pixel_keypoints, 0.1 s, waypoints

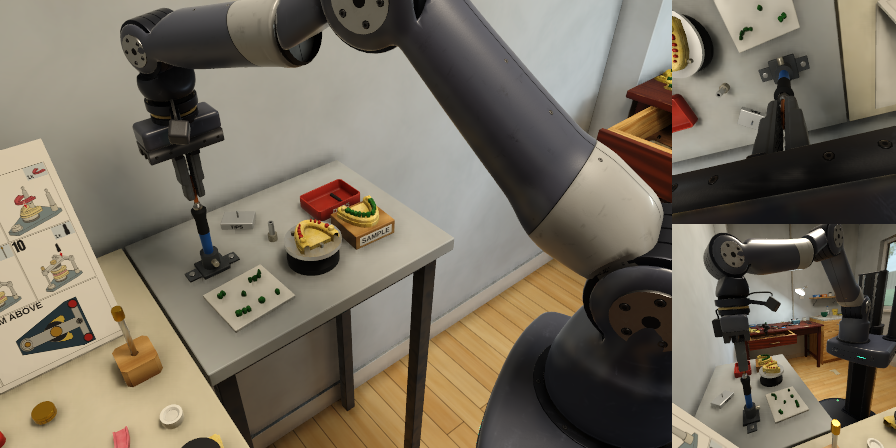R -216 -52 814, 5 80 60, -81 39 -45, 6. Base. Camera 599, -5 -80 -60

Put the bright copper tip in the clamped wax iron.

R340340499363444498352451501 B499500500
